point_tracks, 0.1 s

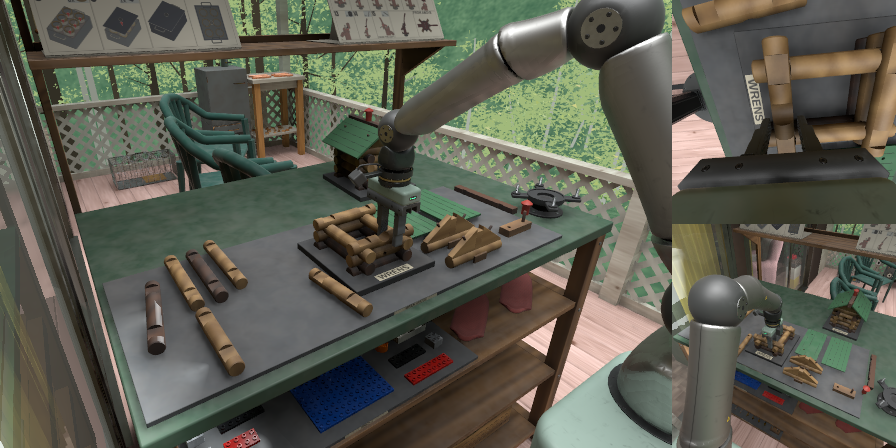R 113 24 901, -2 89 45, -55 -39 74, 37. Camera 504, 0 -90 -44
0: (393.2, 181.2, 0.847)
1: (397.8, 240.3, 0.880)
2: (380.2, 229.2, 0.922)

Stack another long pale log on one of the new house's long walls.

0: (393.3, 175.5, 0.841)
1: (397.9, 235.1, 0.875)
2: (380.2, 224.2, 0.917)
